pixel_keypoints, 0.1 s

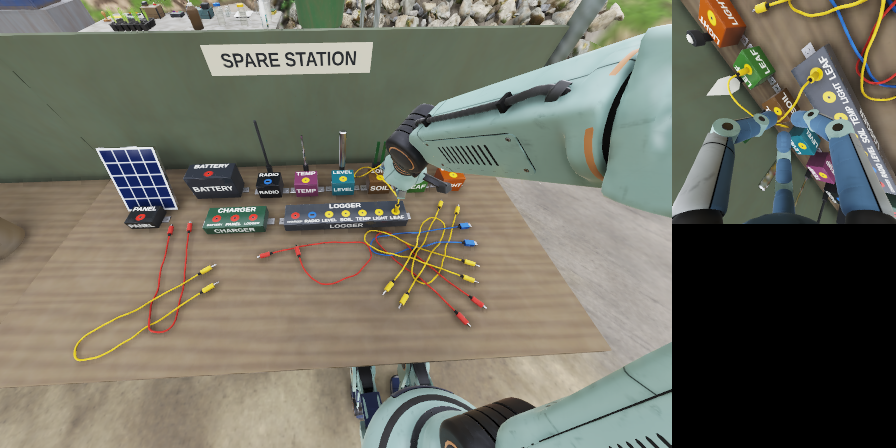R 167 -116 588, 17 5 99, -87 48 13, 20, tips 0 -18 147, 15 9 147, -16 9 147. Base. Head -3 54. Camera 581, 0 -58 -81

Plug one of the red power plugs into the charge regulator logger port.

R555429477558431481544450483t500500500i500500500m500500500 E500499
